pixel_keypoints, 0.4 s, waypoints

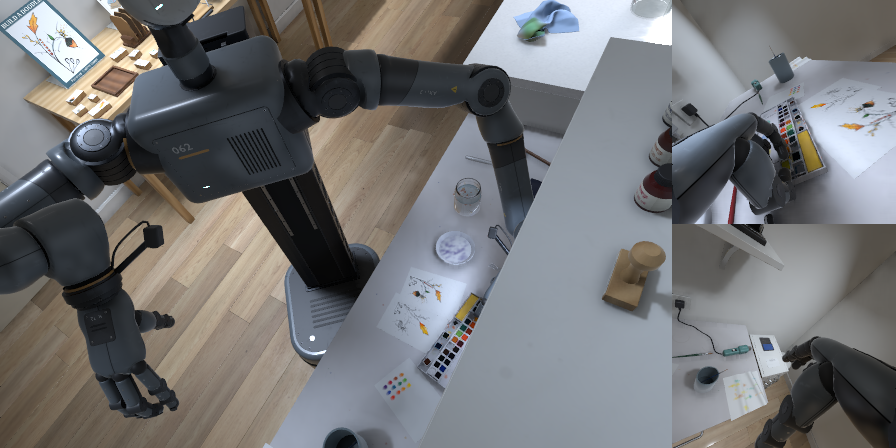R -242 194 594, 22 52 82, 17 81 -56, 96, tips 17 -13 122, 29 106 123, 6 107 125, -18 107 121. L 367 207 1029, 0 57 82, 55 -69 47, 3, tips 17 -31 108, 25 -57 109, 6 -44 70, -13 -41 63. Base. Camera 1796, -22 -52 -82

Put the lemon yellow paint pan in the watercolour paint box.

R273664500 L663593503649621501647629504t501497499i500503499m500500501r500500500 B500500500
